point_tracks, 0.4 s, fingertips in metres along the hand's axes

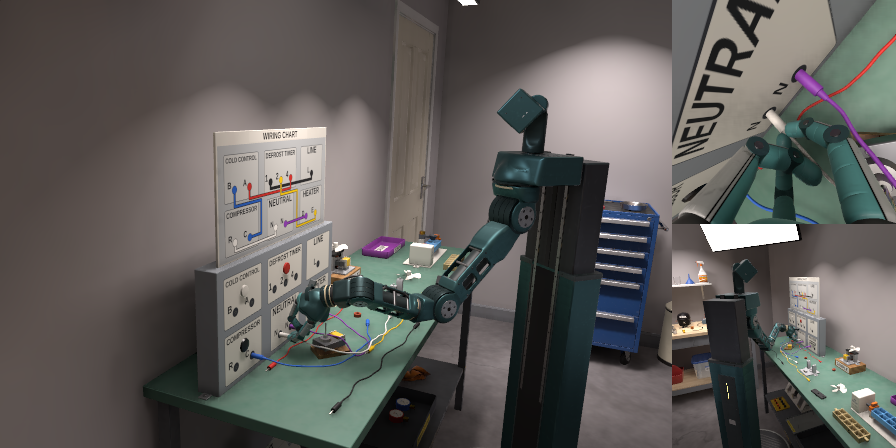R -123 302 1422, -57 75 34, 77 63 -10, 15, tips 0 29 106, 9 5 148, -7 4 147. Base. Camera 1504, 3 -98 -21
0: (314.3, 303.2, 1.382)
1: (284.9, 329.7, 1.424)
2: (294.7, 338.1, 1.421)
3 thumb: (0.000, 0.029, 0.106)
4 index: (0.009, 0.005, 0.148)
5 middle: (-0.007, 0.004, 0.147)
base: (0.000, 0.000, 0.000)

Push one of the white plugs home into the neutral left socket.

0: (315.0, 303.5, 1.381)
1: (285.3, 329.8, 1.423)
2: (295.6, 338.6, 1.420)
4 index: (-0.003, -0.002, 0.138)
5 middle: (0.003, -0.002, 0.139)
base: (0.000, 0.000, -0.001)
